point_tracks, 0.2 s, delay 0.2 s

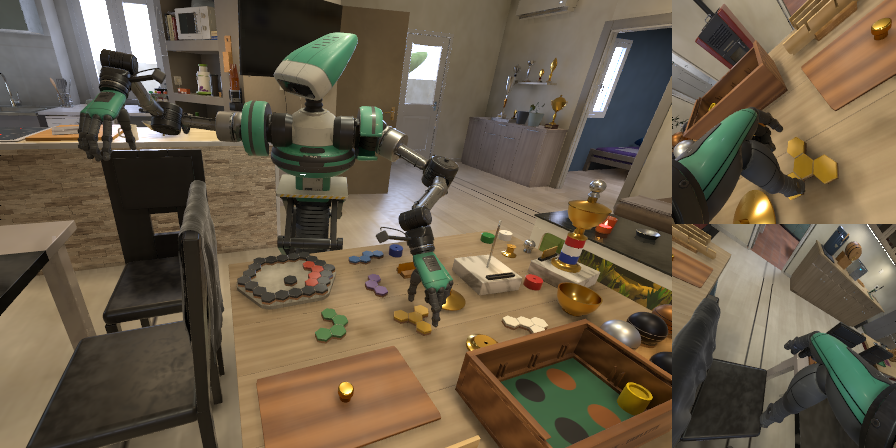R -530 -180 769, -4 91 41, 1 41 -91, 96, tips 15 -12 123, 21 106 124, 4 106 125, -13 107 122, -28 104 102. L 212 207 771, -4 91 41, -37 -40 84, 56, tips 15 2 124, 15 -95 125, 6 -43 74, -10 -41 65, -22 -39 59. Base. Camera 551, 5 -91 -41
0: (105.3, 96.2, 0.720)
1: (131.6, 144.7, 0.822)
2: (102.2, 154.2, 0.716)
3: (0.015, -0.012, 0.123)
4: (0.021, 0.106, 0.124)
5: (0.004, 0.106, 0.125)
6: (-0.013, 0.107, 0.122)
7: (-0.028, 0.104, 0.102)
10: (430.1, 265.9, 0.721)
11: (412.9, 298.6, 0.803)
12: (431.6, 318.0, 0.739)
13: (0.015, 0.002, 0.124)
14: (0.015, -0.095, 0.125)
15: (0.006, -0.043, 0.074)
16: (-0.010, -0.041, 0.065)
17: (-0.022, -0.039, 0.059)
base: (0.000, 0.000, 0.000)

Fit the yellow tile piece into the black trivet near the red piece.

0: (105.3, 96.2, 0.720)
1: (131.6, 144.8, 0.822)
2: (102.2, 154.2, 0.716)
10: (428.6, 271.1, 0.729)
11: (411.8, 303.0, 0.810)
12: (430.0, 322.6, 0.746)
17: (-0.021, -0.040, 0.059)
